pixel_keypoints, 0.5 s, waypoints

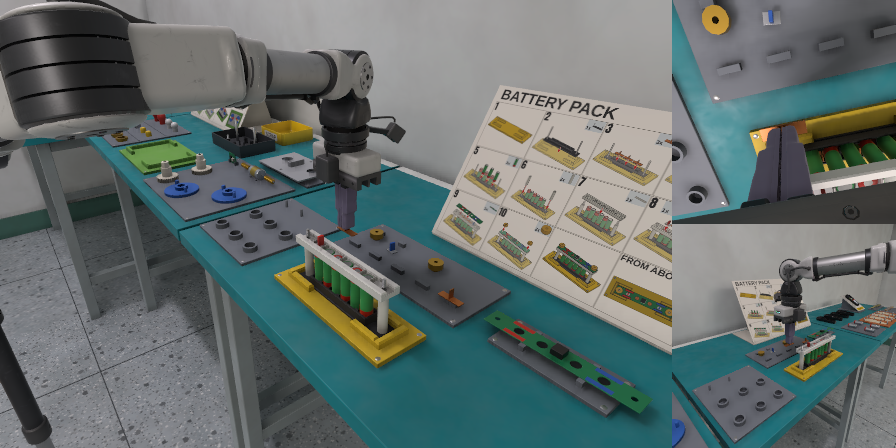R 16 -7 727, 2 89 45, 60 35 -72, 0. Base. Camera 409, -1 -89 -45

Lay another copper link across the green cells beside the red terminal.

R496377364493495376502503373 B500500500
